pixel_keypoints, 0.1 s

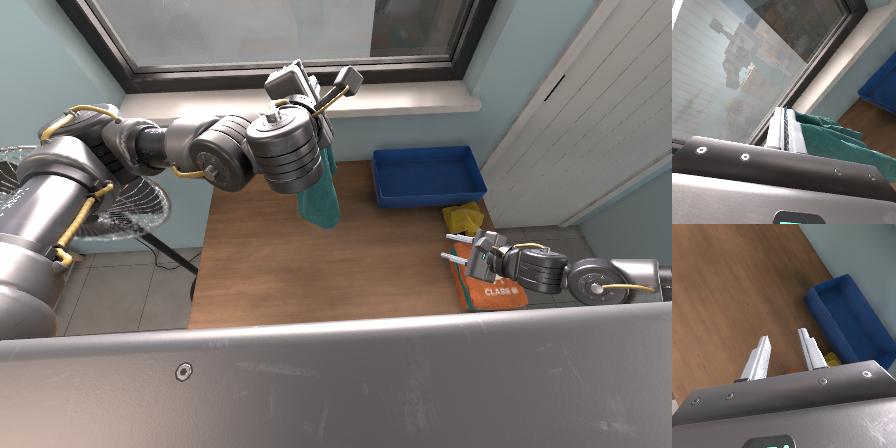R 296 59 705, -51 -15 85, 27 -96 -1, 40. L -41 -230 454, 7 -71 70, 42 66 62, 3. Base. Camera 855, 0 -48 -88

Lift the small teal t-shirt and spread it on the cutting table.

R658550500 L463341500477302497472287504 B500500500
